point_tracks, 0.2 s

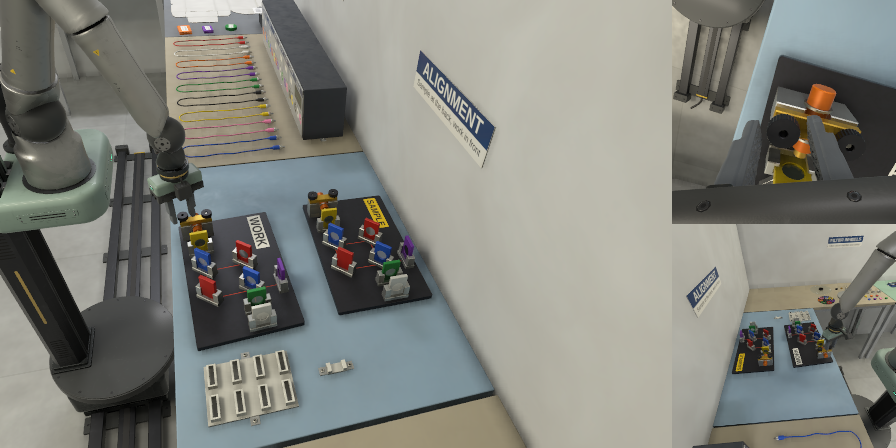R -372 -23 1149, -6 74 67, 76 -40 51, 36. Base. Camera 869, 7 -74 -67
0: (173.4, 173.5, 1.069)
1: (170.7, 218.1, 1.135)
2: (192.3, 209.1, 1.163)
base: (0.000, 0.000, 0.000)

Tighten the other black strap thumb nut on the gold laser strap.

0: (173.4, 173.5, 1.069)
1: (177.5, 214.9, 1.145)
2: (185.7, 212.3, 1.153)
